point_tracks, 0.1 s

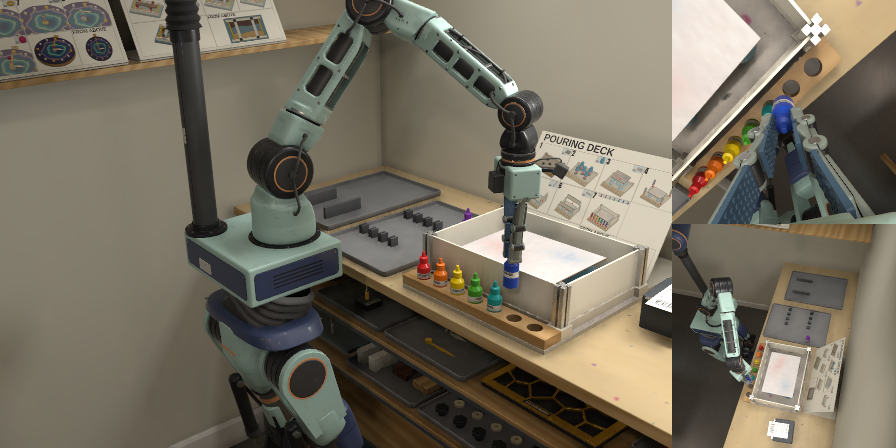R 348 52 1479, 4 92 38, 14 37 -92, 18. Base. Camera 1647, -4 -93 -37
0: (514.8, 192.0, 1.434)
1: (508.2, 245.4, 1.497)
2: (515.0, 253.1, 1.462)
base: (0.000, 0.000, 0.000)

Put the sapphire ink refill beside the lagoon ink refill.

0: (517.7, 214.0, 1.439)
1: (512.3, 267.3, 1.497)
2: (517.8, 273.7, 1.470)
